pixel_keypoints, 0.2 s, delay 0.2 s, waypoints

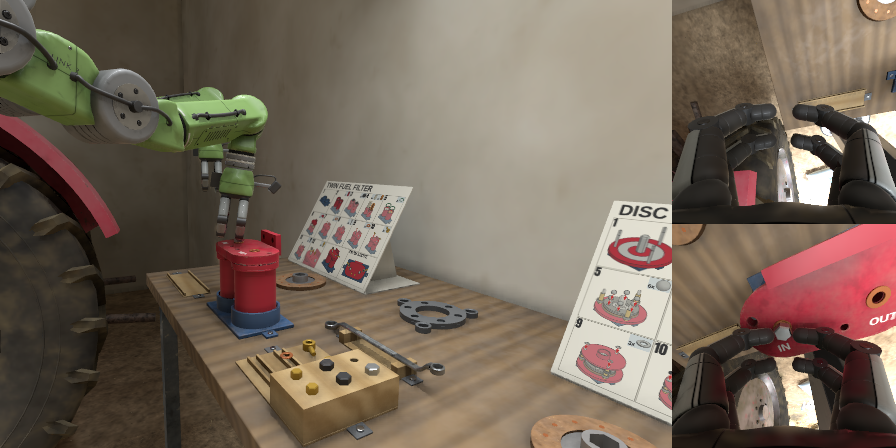R -225 31 846, -16 98 11, 22 14 -97, 18, tips 19 -17 131, 18 17 131, -18 16 130, -18 -17 131. L -368 -95 1181, -2 99 13, 33 13 -93, 15, tips 19 15 131, 18 -16 131, -18 -15 131, -18 16 131. Base. Camera 1109, 2 -99 -14

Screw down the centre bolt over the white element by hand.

R401437500390519488400524493t500499500i500501500m500500500r500500500 L375390500376451496375450503t500500500i500500500m500501500r500499500 B500500500
